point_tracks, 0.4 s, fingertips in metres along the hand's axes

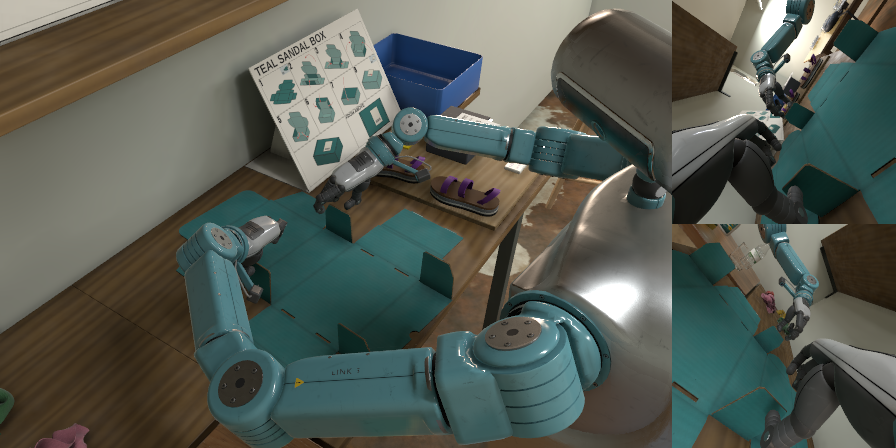R -8 -26 1266, -42 70 57, -71 13 -69, 39, tips 15 8 110, 15 81 112, 6 44 75. L -130 58 1160, -4 44 90, -54 74 -39, 39, tips 15 -8 110, 15 -81 112, 7 -44 74. Base. Camera 853, -1 -78 -62
0: (358.1, 164.1, 1.198)
1: (341.7, 208.2, 1.286)
2: (320.3, 211.6, 1.246)
3 thumb: (0.015, 0.008, 0.110)
4 index: (0.015, 0.081, 0.112)
5 middle: (0.006, 0.044, 0.075)
10: (258.8, 226.1, 1.053)
11: (253.4, 267.5, 1.149)
12: (272.5, 242.6, 1.172)
13 thumb: (0.015, -0.008, 0.110)
14 index: (0.015, -0.081, 0.112)
15 middle: (0.007, -0.044, 0.074)
base: (0.000, 0.000, 0.000)

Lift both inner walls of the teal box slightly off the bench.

0: (385.4, 146.1, 1.223)
1: (381.0, 193.9, 1.310)
2: (361.6, 200.7, 1.276)
3 thumb: (0.015, 0.012, 0.110)
5 middle: (0.006, 0.044, 0.074)
10: (231.2, 243.2, 1.001)
11: (231.4, 297.9, 1.079)
12: (252.3, 275.4, 1.107)
13 thumb: (0.015, -0.012, 0.111)
15 middle: (0.007, -0.043, 0.074)
